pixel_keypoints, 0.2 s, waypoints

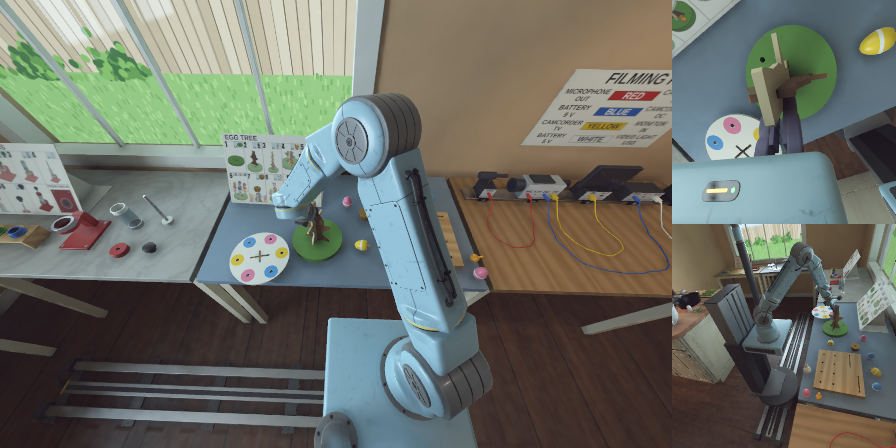R -81 -24 768, 19 16 97, 93 29 -23, 5. Base. Head 2 53. Camera 775, 0 -61 -80

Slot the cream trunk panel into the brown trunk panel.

R464476500474487499478489502 E500500
